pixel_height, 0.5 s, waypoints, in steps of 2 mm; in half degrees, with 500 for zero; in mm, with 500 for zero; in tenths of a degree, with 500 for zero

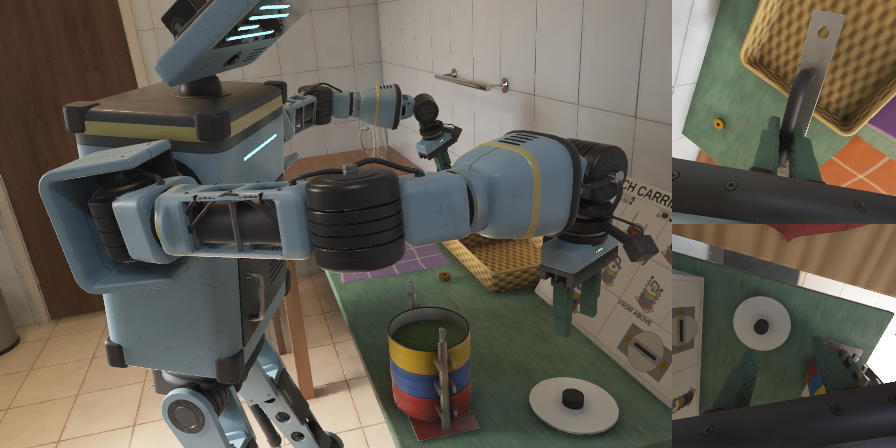R 283 417 640, 0 100 1, -78 0 -62, 55. L 279 467 1560, 28 95 16, -83 32 -46, 11. Base. Camera 1482, -4 36 93, 99 11 0

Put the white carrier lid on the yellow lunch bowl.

R574315533 L445170507500500500489 B518471519
